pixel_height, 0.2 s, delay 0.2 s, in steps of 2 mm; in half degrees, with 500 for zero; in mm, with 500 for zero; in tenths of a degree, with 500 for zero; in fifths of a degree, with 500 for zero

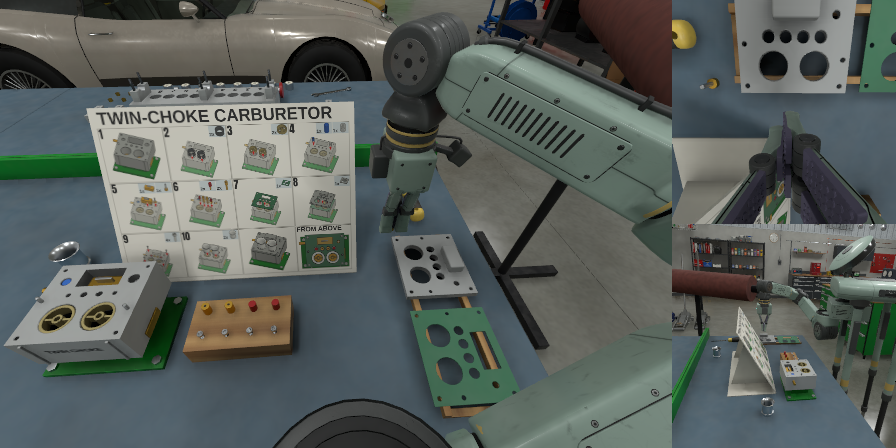R 94 334 341, 0 100 0, 6 0 -100, 0. Base. Head 13 45. Camera 1316, 0 70 71, 100 0 0

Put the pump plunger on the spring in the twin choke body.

R392219490500500500518 B500500500
